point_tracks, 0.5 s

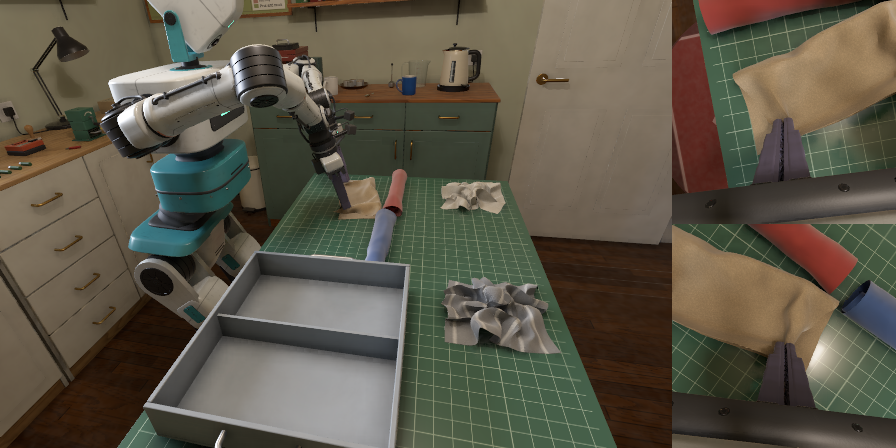R 27 -59 1059, 32 78 54, 25 48 -84, 2. L 29 -152 1221, 31 86 41, -27 49 -83, 2. Base. Camera 508, -5 -86 -50
0: (331.0, 166.5, 0.995)
1: (343.4, 201.0, 1.068)
2: (345.5, 204.3, 1.050)
10: (332.4, 142.8, 1.172)
11: (343.1, 178.3, 1.212)
12: (344.7, 175.7, 1.230)
base: (0.000, 0.000, 0.000)

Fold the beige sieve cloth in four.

0: (330.6, 170.2, 1.000)
1: (342.9, 204.3, 1.074)
2: (345.1, 207.8, 1.054)
10: (332.0, 145.9, 1.177)
11: (342.6, 181.2, 1.217)
12: (344.4, 178.5, 1.236)
